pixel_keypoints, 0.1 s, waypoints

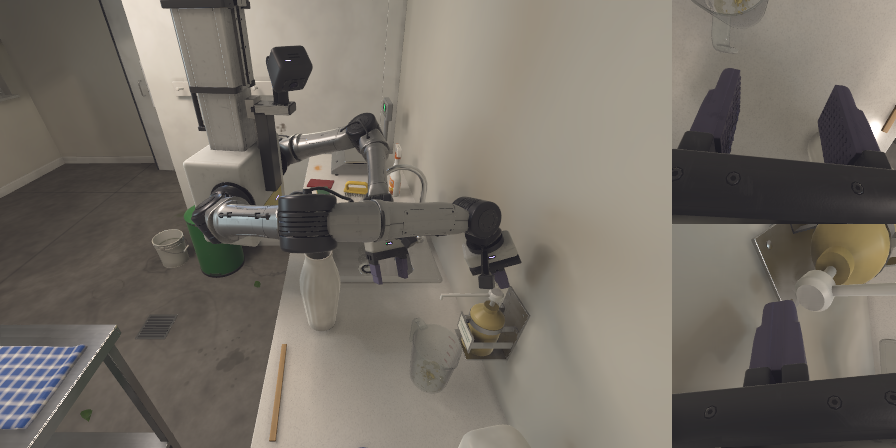R 360 119 676, 52 77 37, -83 34 44, 0. L 139 133 798, 16 99 5, -95 17 -25, 60. Base. Camera 831, -1 -83 -55

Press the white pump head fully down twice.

R645505481678563468649575496 L545508501539581501567572500 B500500500
